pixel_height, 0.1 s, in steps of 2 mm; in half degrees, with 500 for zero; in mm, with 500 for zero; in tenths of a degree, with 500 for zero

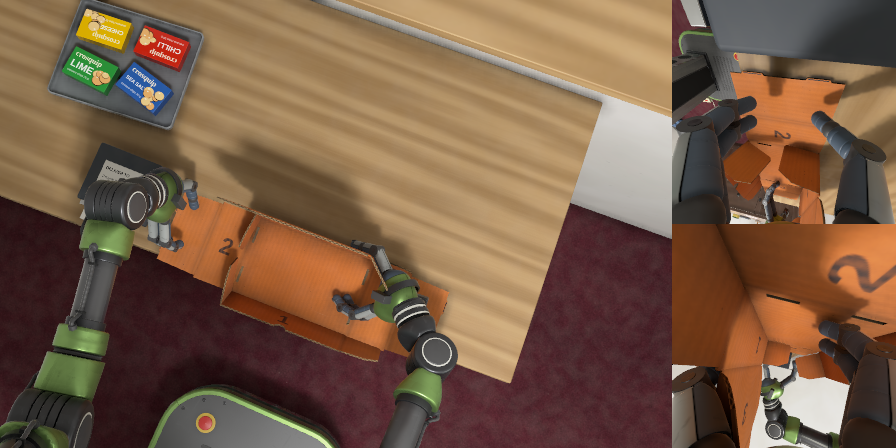R 30 1492 137, -65 66 38, -24 30 -92, 85, tips 0 -56 145, 12 45 144, -12 47 147. L -273 1484 233, 14 96 -25, 42 17 89, 61, tips 0 40 146, 12 -38 147, -12 -38 146. Base. Camera 2309, 0 99 15, 100 0 0

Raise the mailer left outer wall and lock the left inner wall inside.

R348278402504500498496t500504501i500502502m500500500 L158252414516497459499t500499499i500500500m500500500 B500500500
